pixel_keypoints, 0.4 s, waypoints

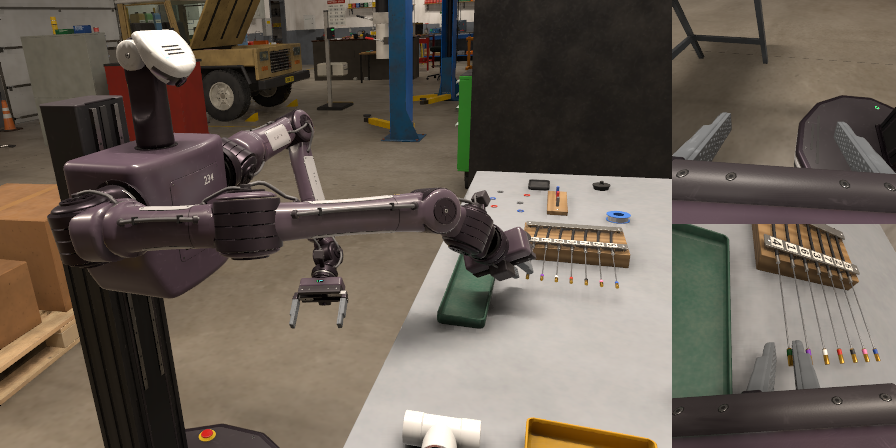R 344 85 1040, 64 36 68, 77 -35 -53, 17. L -49 241 1368, -13 75 -65, -96 6 26, 110. Camera 1343, -5 -94 -34

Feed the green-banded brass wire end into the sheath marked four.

R651530491671568492690559492 L486585500455645500505644500
